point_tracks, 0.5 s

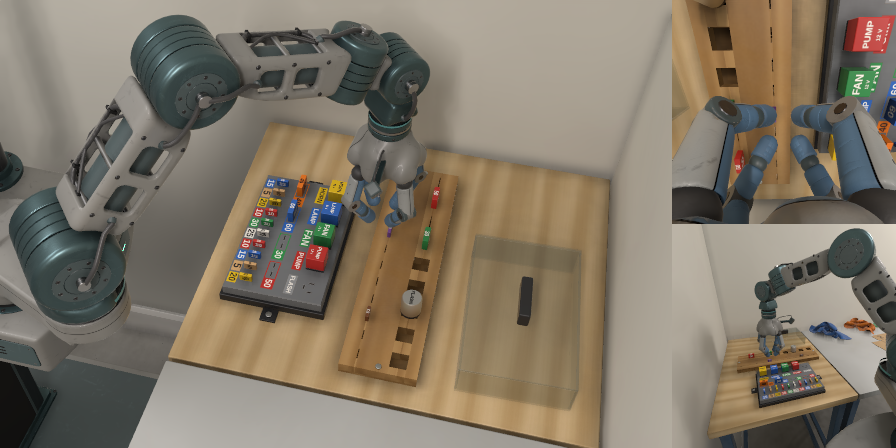R 70 -26 1283, -2 66 75, -51 -65 56, 28, tips 0 -24 158, 23 0 157, 0 23 158, -23 0 157. Base. Camera 1833, 1 -66 -75
0: (386.6, 147.7, 1.193)
1: (390.5, 216.0, 1.270)
2: (373.0, 195.5, 1.297)
3: (0.000, -0.024, 0.158)
4: (0.023, 0.000, 0.157)
5: (0.000, 0.023, 0.158)
6: (-0.023, 0.000, 0.157)
base: (0.000, 0.000, 0.000)

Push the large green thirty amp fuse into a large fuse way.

0: (433.9, 171.8, 1.207)
1: (435.8, 237.9, 1.284)
2: (417.5, 217.1, 1.311)
4: (0.024, 0.000, 0.157)
5: (0.000, 0.024, 0.158)
6: (-0.024, 0.000, 0.157)
